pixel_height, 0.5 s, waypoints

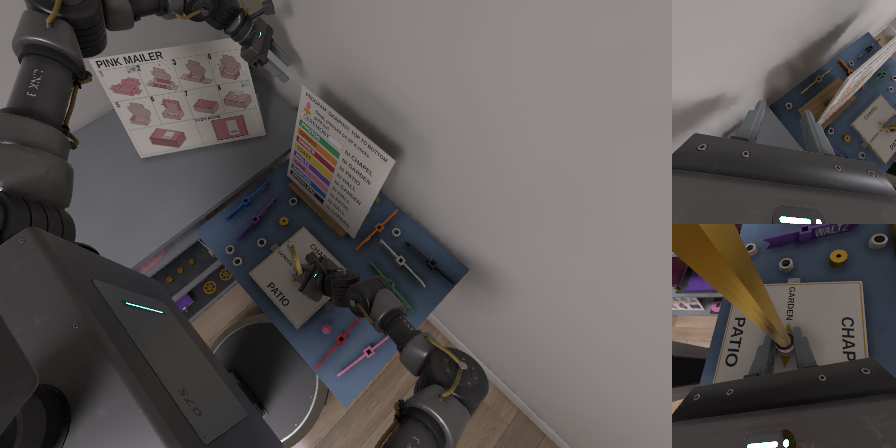R -89 915 227, -61 70 36, 51 0 86, 25. L -126 646 721, 64 77 -7, -10 0 -99, 50. Base. Camera 961, 2 92 38, 100 -2 0

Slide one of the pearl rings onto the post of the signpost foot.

R300272034500501499519 L284069315 B500500500
